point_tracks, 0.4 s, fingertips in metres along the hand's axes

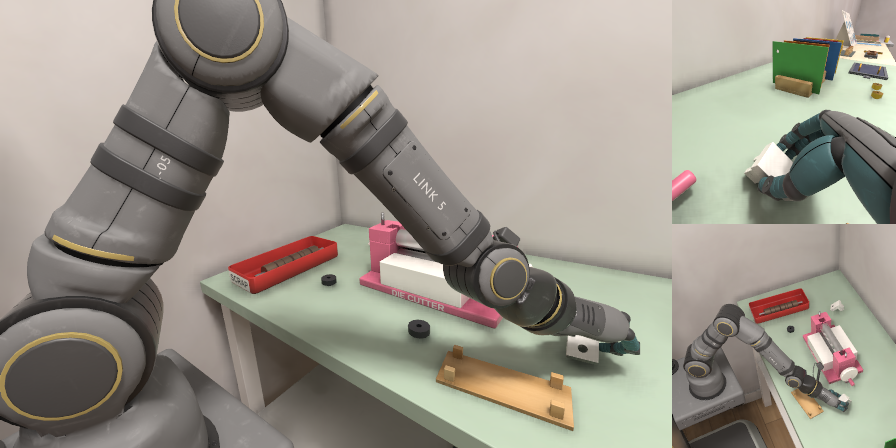R 326 145 408, 43 53 74, 83 9 -54, 29, tips 13 17 105, 18 58 106, 3 58 106. Base. Camera 313, -8 -96 -28
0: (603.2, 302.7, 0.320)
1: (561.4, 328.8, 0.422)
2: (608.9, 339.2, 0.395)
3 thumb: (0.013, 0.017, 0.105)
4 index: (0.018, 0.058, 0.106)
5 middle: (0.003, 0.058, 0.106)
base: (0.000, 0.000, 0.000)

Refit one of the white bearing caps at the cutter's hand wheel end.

0: (598.1, 201.7, 0.316)
1: (564.5, 264.3, 0.406)
2: (596.0, 265.6, 0.390)
3 thumb: (0.015, 0.035, 0.100)
4 index: (0.017, 0.046, 0.102)
5 middle: (0.004, 0.051, 0.104)
